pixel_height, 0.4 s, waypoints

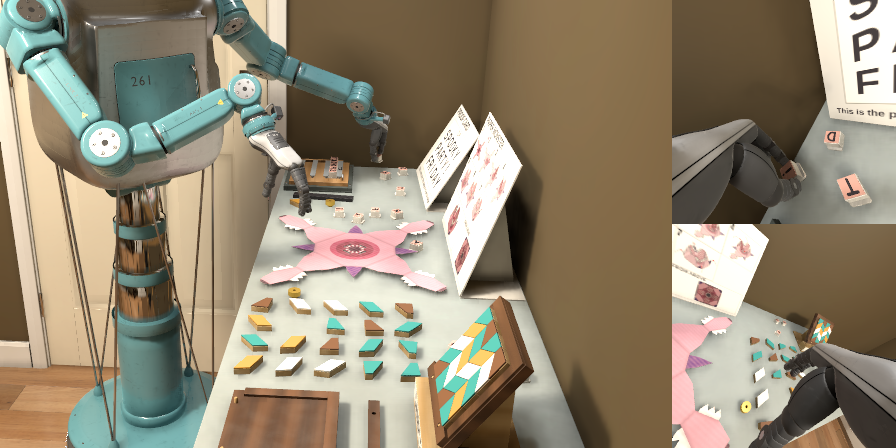R -86 536 1426, 0 100 0, 70 0 -71, 96, tips 15 -12 123, 21 106 124, 4 106 125. L 141 681 2209, 0 100 0, -45 0 -89, 9, tips 15 -29 124, 15 -63 125, 7 -44 66. Base. Camera 733, 1 38 93, 100 -3 0

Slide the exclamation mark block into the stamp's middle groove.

R285199197 L358150081500483500491t501486496i502513496m500500498 B500500500
